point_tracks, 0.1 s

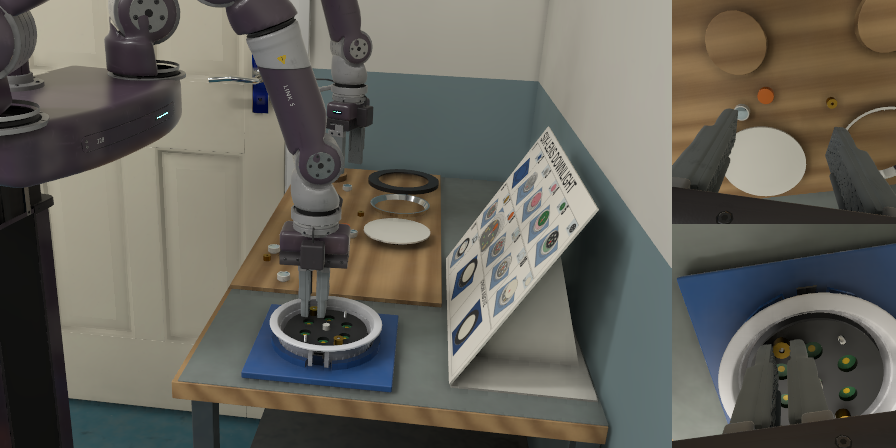R -32 119 1088, -3 93 36, 100 6 -6, 13. L 21 -122 1469, -3 94 35, 45 -30 84, 72. Base. Camera 553, 4 -93 -36
0: (314.8, 228.4, 1.044)
1: (301.7, 304.3, 1.089)
2: (323.9, 305.8, 1.087)
10: (347.9, 100.3, 1.427)
11: (355.4, 155.8, 1.508)
12: (334.9, 166.5, 1.430)
base: (0.000, 0.000, 0.000)

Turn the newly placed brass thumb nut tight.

0: (312.5, 227.8, 1.046)
1: (303.0, 301.8, 1.096)
2: (318.1, 307.1, 1.082)
10: (347.8, 100.3, 1.427)
11: (355.4, 155.7, 1.508)
12: (334.8, 166.5, 1.430)
